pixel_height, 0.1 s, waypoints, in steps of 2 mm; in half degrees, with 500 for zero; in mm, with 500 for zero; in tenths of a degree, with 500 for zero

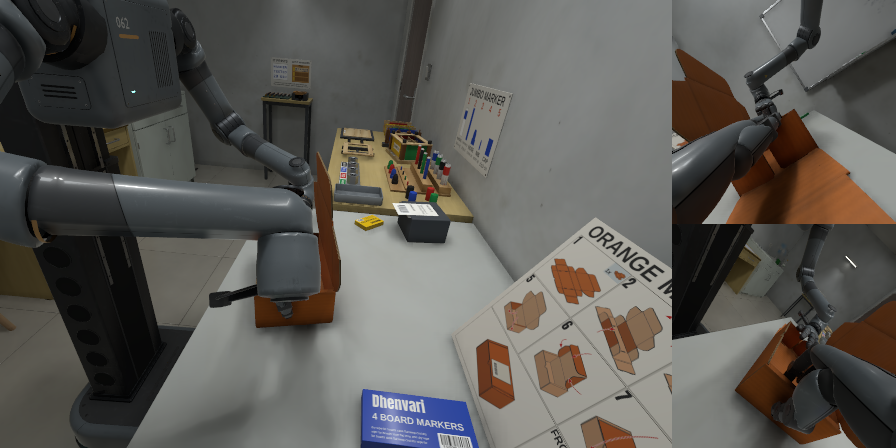R -56 402 442, 8 98 18, -18 -16 97, 3, tips 16 31 123, 24 56 124, 6 46 61, -13 41 59. L -87 445 660, -8 80 -59, -11 58 80, 27, tips 53 -105 74, 33 -142 97, 6 -153 101, -23 -151 88. Base. Camera 1249, 4 47 88, 100 -8 0

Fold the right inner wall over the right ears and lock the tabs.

R285306422500500503502t500499500i500502500m500500501r500499500 L286257398501500501499t498499500i500500500m500501501r501502503 B500500500
